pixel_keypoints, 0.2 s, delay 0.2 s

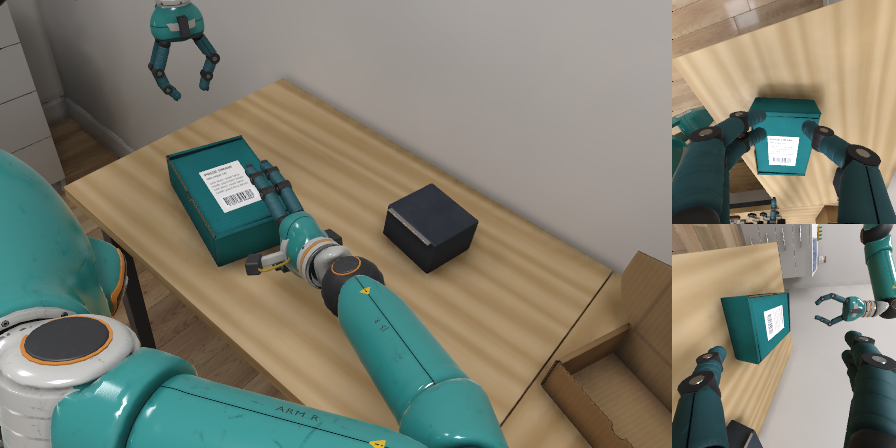R -96 -9 833, -49 -35 80, -11 -88 -45, 126, tips 0 -75 146, 12 74 147, -12 74 147. L -266 -249 1046, 1 80 60, 86 -32 40, 39, tips 0 29 145, 12 -27 147, -12 -27 147. Base. Camera 768, 8 -70 -71

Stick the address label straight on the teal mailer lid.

R470537500t500499500i500499500m500499500 L321163504369253518297277489t500542500i500459500m500458500 B500500500
